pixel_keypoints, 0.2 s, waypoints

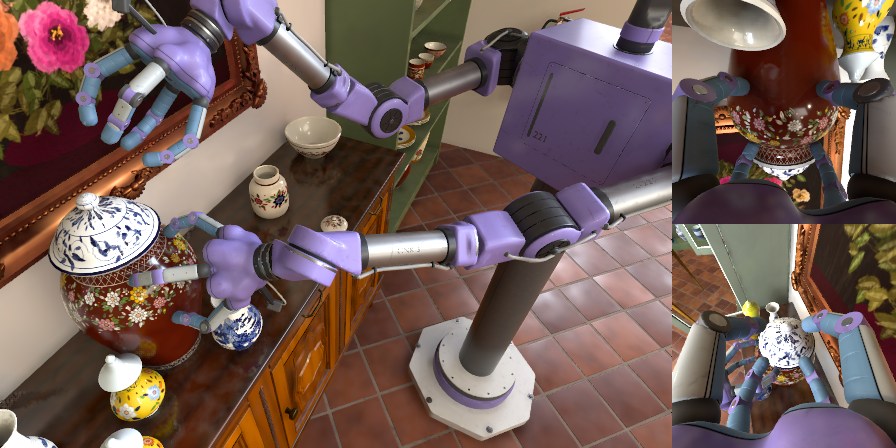R -314 -130 586, -58 81 -7, -25 -10 96, 75, tips 0 -47 179, 47 0 179, 0 47 179, -47 0 179. L -279 89 695, -91 16 38, 14 99 -8, 127, tips 0 71 179, 75 0 179, 0 -76 179, -77 1 179. Camera 1701, 0 -72 -69

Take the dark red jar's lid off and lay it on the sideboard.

R331289503271380499290389506t500500499i500500499m500500499r500500500 L395563501344631502337519500t500499500i496499500m500504500r503499500
